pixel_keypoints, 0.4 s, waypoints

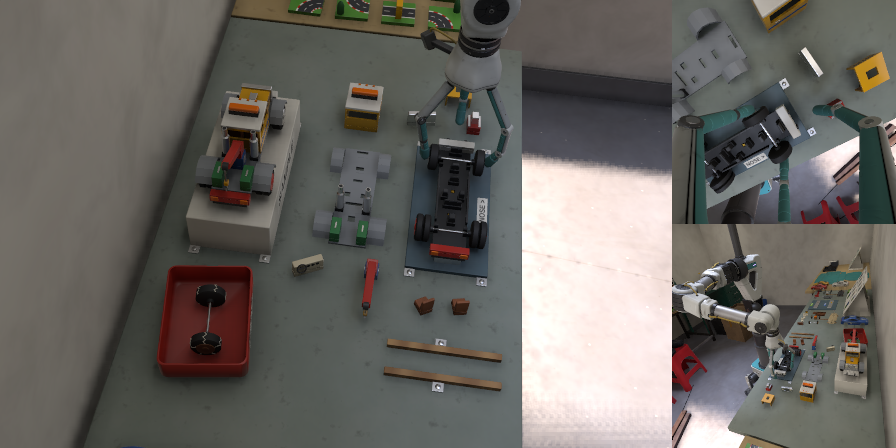R 197 -129 1335, -3 62 79, 93 -27 24, 100, tips 0 -57 199, 49 28 200, -48 28 200. Camera 1016, 3 -61 -79

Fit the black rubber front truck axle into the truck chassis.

R630295499588391499651365498t500501500i500500500m500499500
